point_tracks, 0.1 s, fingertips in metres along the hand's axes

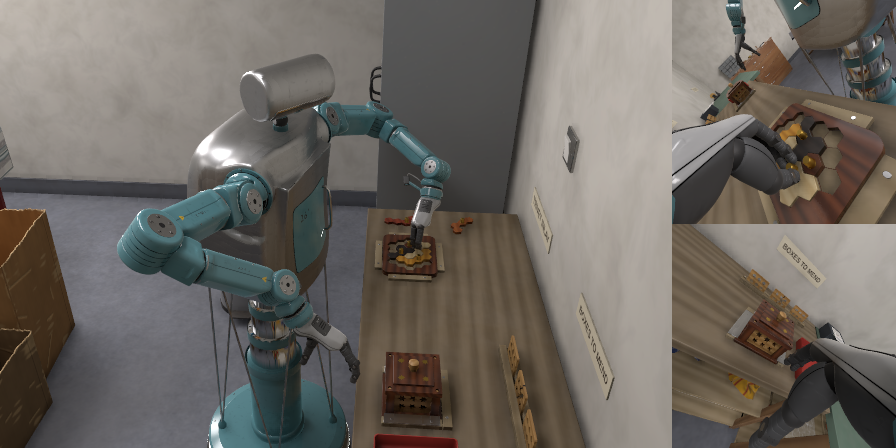R -15 307 1457, 0 85 53, 93 19 -30, 96, tips 15 -12 123, 21 106 124, 4 106 125. L 241 57 1995, -2 86 51, 30 -48 82, 7, tips 15 -33 124, 24 -55 125, 7 -55 125. Base. Camera 1136, 0 -85 -53
0: (327.8, 323.0, 1.393)
1: (303.0, 359.3, 1.474)
2: (353.4, 373.0, 1.439)
3 thumb: (0.015, -0.012, 0.123)
4 index: (0.021, 0.106, 0.124)
5 middle: (0.004, 0.106, 0.125)
10: (420.5, 206.8, 1.934)
11: (417.8, 240.1, 2.006)
12: (416.0, 244.8, 1.984)
13 thumb: (0.015, -0.033, 0.124)
14 index: (0.024, -0.055, 0.125)
15 middle: (0.007, -0.055, 0.125)
base: (0.000, 0.000, 0.000)

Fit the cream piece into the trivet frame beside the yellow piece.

0: (328.0, 323.0, 1.393)
1: (303.2, 359.3, 1.474)
2: (353.6, 373.0, 1.440)
10: (420.5, 206.2, 1.933)
11: (417.8, 239.9, 2.003)
12: (416.1, 243.9, 1.984)
13 thumb: (0.015, -0.035, 0.123)
14 index: (0.023, -0.053, 0.125)
